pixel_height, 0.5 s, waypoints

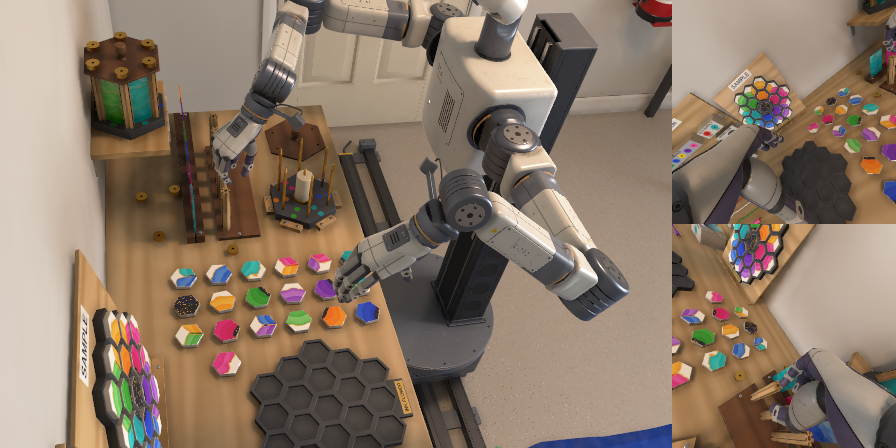R -102 1033 1050, 1 100 1, -76 1 -65, 15, tips 15 26 124, 15 67 125, 7 44 74, -10 40 66, -21 39 60. L 159 889 685, 0 100 0, 98 0 21, 96, tips 15 12 123, 21 -106 124, 4 -106 125, -13 -107 122, -28 -104 102. Base. Camera 1197, 8 74 67, 99 -11 0

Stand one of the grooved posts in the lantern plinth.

R224181157499496501501t500499500i500501500m500500500r500500500l500500500 L373279308500500500500 B500500500
